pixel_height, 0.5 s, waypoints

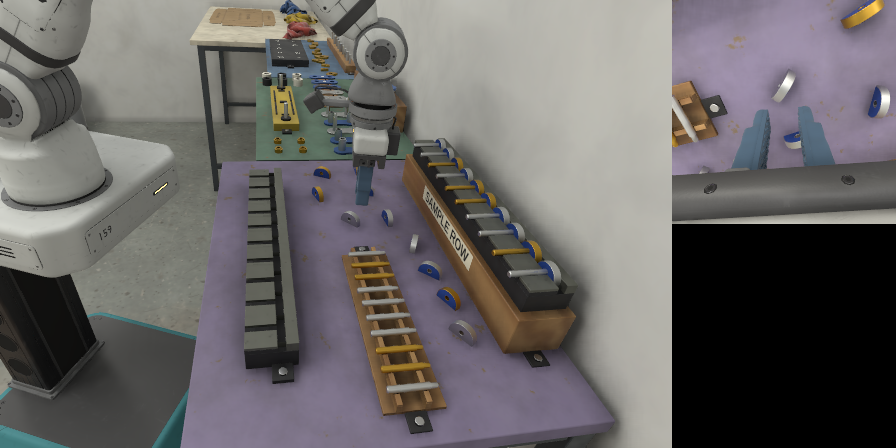R 66 342 591, -1 100 0, 3 0 100, 24. Camera 404, 4 57 82, 100 -7 0

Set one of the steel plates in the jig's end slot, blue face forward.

R351205034499571500500
